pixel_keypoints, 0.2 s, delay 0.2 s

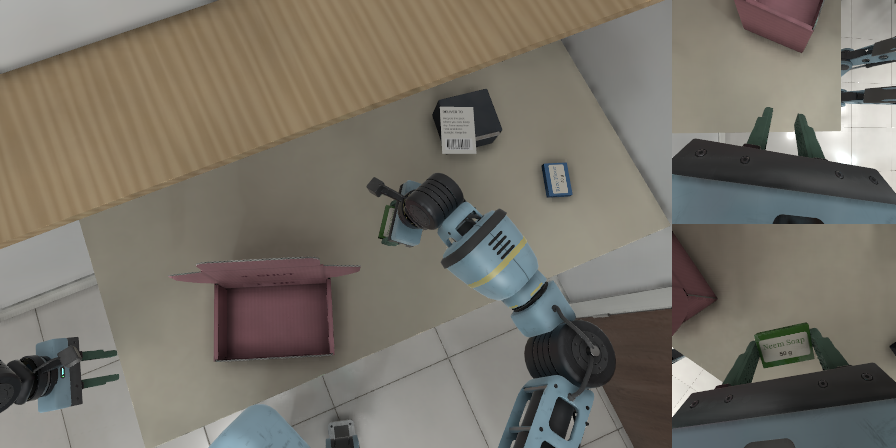R 114 -2 974, -21 17 96, 24 -95 22, 69. L -418 262 884, 45 13 88, 19 95 -24, 32. Base. Camera 1069, 1 -24 -97

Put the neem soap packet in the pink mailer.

R598571468570611471576549472 L210724499275732500273689500 B500500500
